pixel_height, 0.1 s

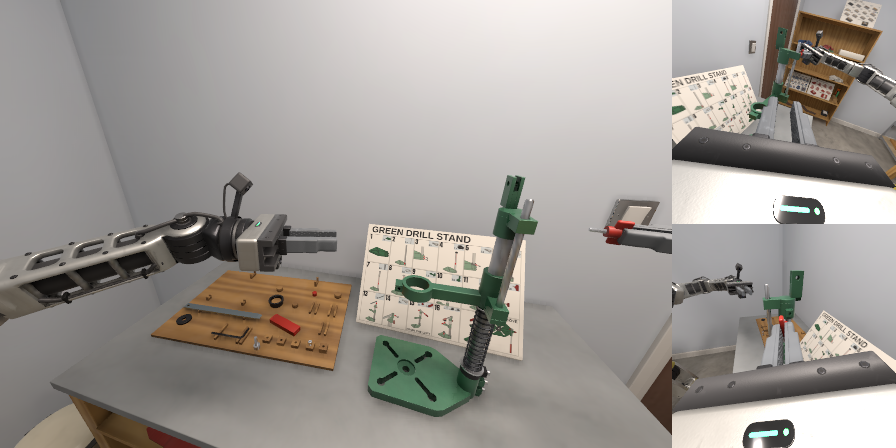R 385 113 268, -86 2 50, 49 -24 84, 5. L -11 144 319, 100 3 4, 4 0 -100, 20. Base. Head 22 20. Camera 512, 0 34 94, 100 0 0

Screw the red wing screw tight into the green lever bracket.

R597231391507484497496 L328239368500500500500 B500500500
